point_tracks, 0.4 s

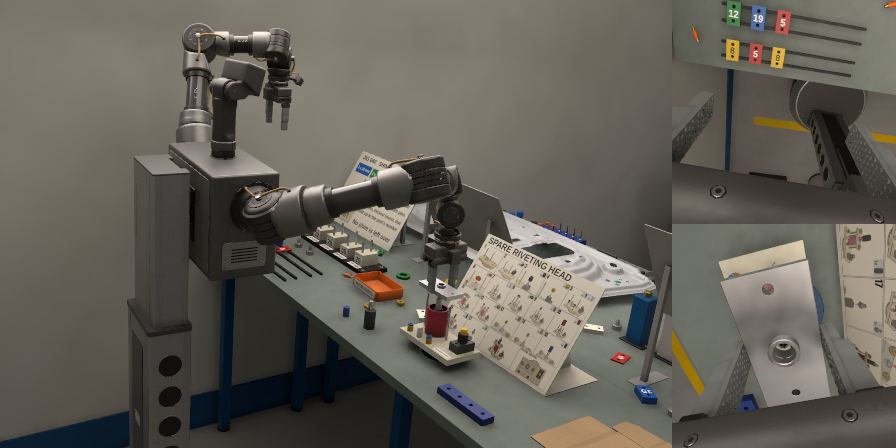R 279 164 2044, -7 95 32, 85 -11 52, 58. L -193 -328 2508, -7 95 32, 47 31 -82, 110. Base. Camera 961, 7 -95 -32
0: (445.7, 242.6, 2.006)
1: (428.9, 287.5, 2.024)
2: (451.7, 282.9, 2.065)
10: (277.3, 84.6, 2.470)
11: (283.9, 125.9, 2.454)
12: (267.4, 117.6, 2.561)
base: (0.000, 0.000, 0.000)

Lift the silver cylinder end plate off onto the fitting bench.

0: (433.1, 225.9, 2.024)
1: (417.3, 270.4, 2.043)
2: (438.8, 266.5, 2.081)
10: (277.1, 84.5, 2.470)
11: (283.7, 125.8, 2.454)
12: (267.2, 117.6, 2.561)
